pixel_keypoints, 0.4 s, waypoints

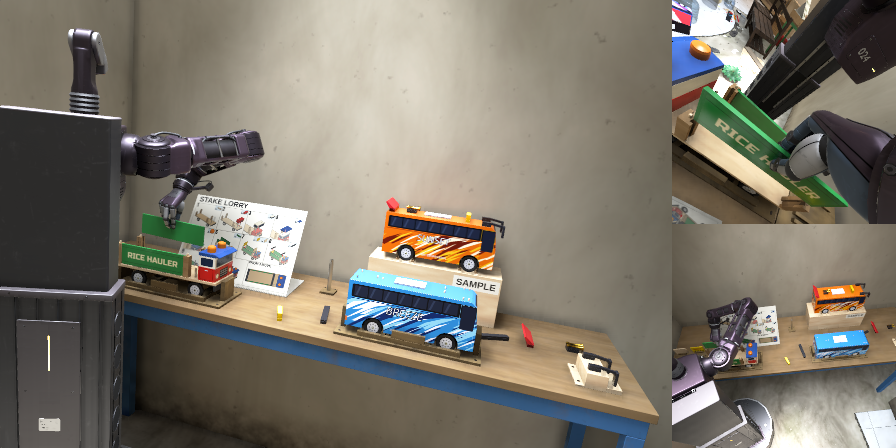R -526 3 1587, -16 96 22, -31 17 -94, 2, tips 13 30 105, 20 44 106, 5 44 106, -8 36 47, -18 35 43. Base. Camera 1358, 11 -97 -20

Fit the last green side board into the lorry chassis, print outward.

R341447502339500499336501504t502512496i499496498m500496498r500500500l500500500 B500500500
